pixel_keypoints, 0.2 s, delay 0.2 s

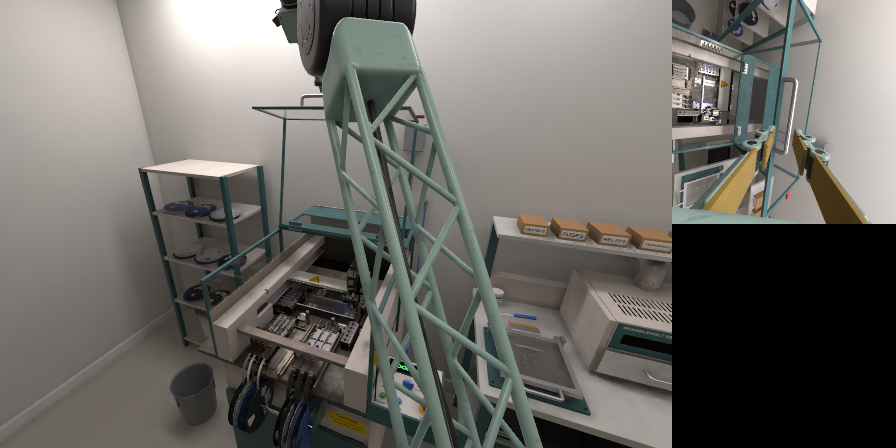R -33 -461 923, 26 42 87, 27 -90 35, 36. Base. Head -35 22. Camera 905, 0 -93 -38

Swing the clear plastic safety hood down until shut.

R484252557492309552497291550 B500500500
